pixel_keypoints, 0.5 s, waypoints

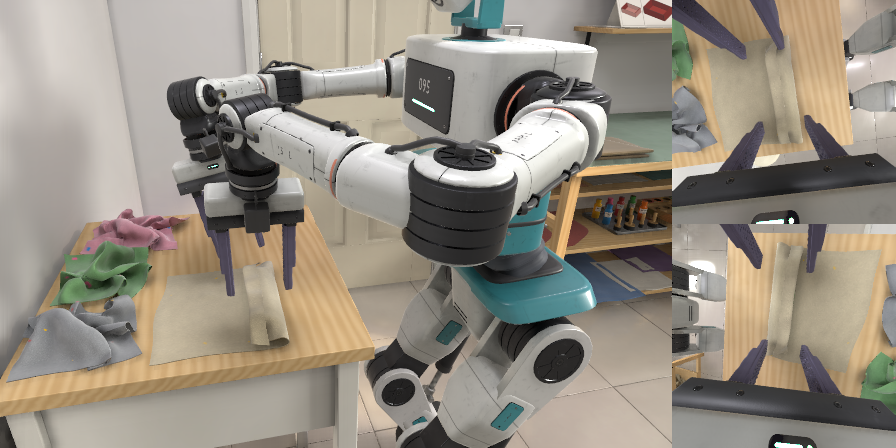R -170 36 870, 22 90 37, -95 28 -11, 60. L -116 88 746, -4 83 56, 98 -9 20, 75. Base. Camera 1270, 0 -91 -41

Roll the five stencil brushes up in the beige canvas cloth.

R408432507443528488388538476 L418486502454579501391590501 B500500500
